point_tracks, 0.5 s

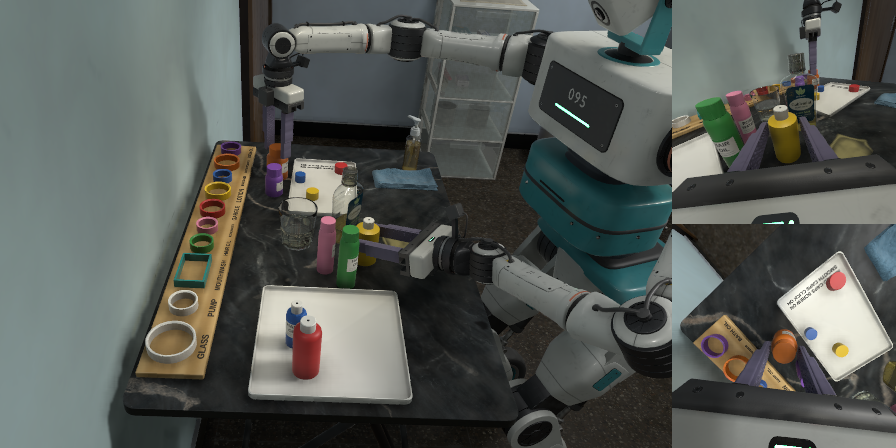R -141 -183 1369, -7 82 57, 69 45 -57, 51. L 56 25 1130, -81 -16 57, 58 -43 70, 58. Base. Camera 710, 7 -82 -56
0: (277.0, 100.4, 1.301)
1: (267.4, 141.9, 1.389)
2: (285.9, 152.8, 1.349)
10: (416.4, 246.7, 1.062)
11: (373.3, 227.1, 1.158)
12: (352.1, 244.4, 1.103)
base: (0.000, 0.000, 0.000)

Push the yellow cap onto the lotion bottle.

0: (281.7, 89.2, 1.272)
1: (272.0, 133.2, 1.357)
2: (290.1, 142.3, 1.324)
10: (436.7, 245.0, 1.032)
11: (390.2, 225.7, 1.126)
12: (370.5, 243.4, 1.075)
